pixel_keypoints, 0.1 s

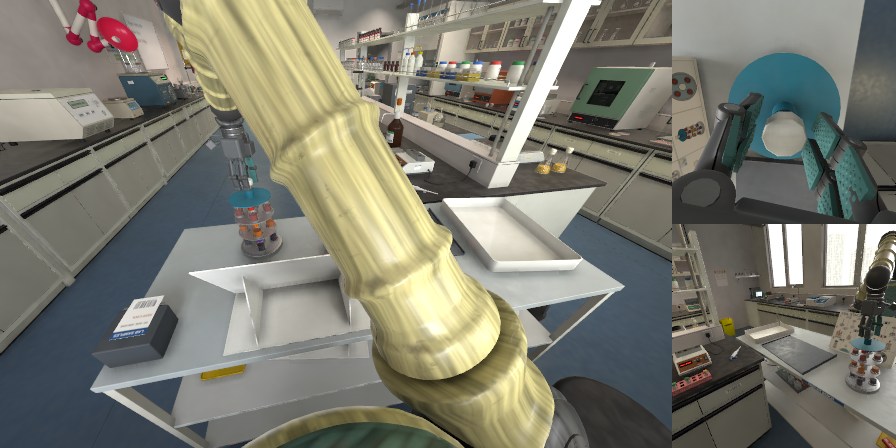R -299 -141 744, 0 81 59, 9 -59 80, 52. Base. Head -37 36. Camera 607, 0 -81 -59

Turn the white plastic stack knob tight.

R400380499404442493415427504 B500500500
